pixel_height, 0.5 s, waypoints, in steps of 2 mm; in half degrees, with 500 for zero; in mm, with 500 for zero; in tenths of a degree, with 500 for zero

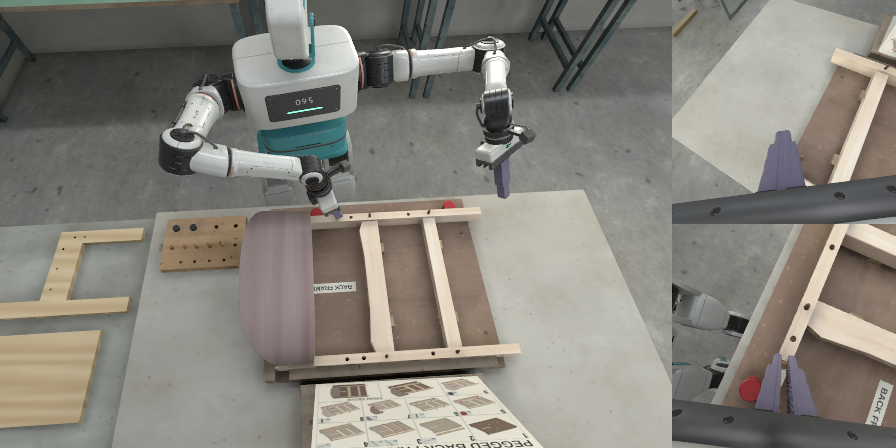R 2 1009 589, 27 96 8, 32 -1 -95, 8. L 451 851 558, 32 87 -39, -77 -1 -64, 0. Base. Camera 1911, 0 88 48, 100 0 0

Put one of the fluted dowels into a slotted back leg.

R336212450500501501516 L502192530501501500501 B500500500
